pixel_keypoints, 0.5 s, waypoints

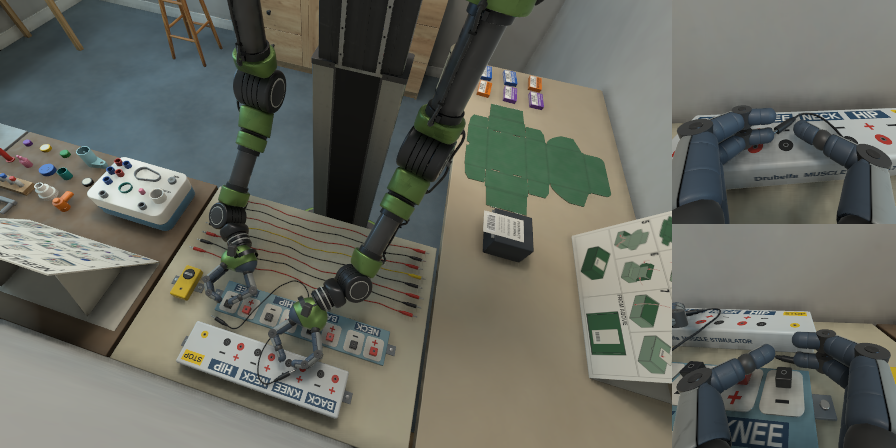R -273 193 750, -21 88 -43, -97 -24 -2, 17, tips 0 -17 129, 12 16 131, -12 16 130. L -106 308 675, -37 83 -41, -93 -30 22, 17, tips 0 18 130, 12 -16 130, -12 -17 131. Base. Camera 810, 6 -52 -85

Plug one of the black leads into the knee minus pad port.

R405529475395600474382596475t500500500i500500499m500500500 L482612486448680473466693466t500500500i500500500m500500500 B500500500
